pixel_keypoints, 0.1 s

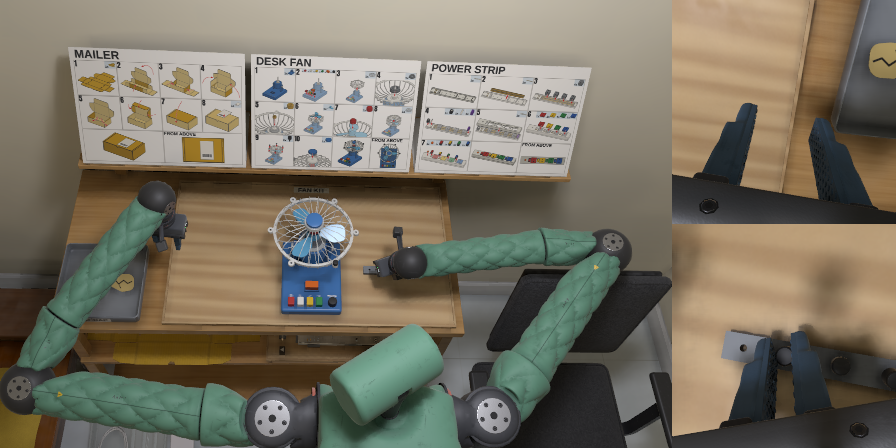R 140 113 1960, -25 6 97, 92 -29 26, 12. L -438 52 1779, -7 53 85, -99 -11 -2, 40. Camera 1762, 7 -53 -85

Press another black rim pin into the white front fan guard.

R562546481544548483550544482 L327492500
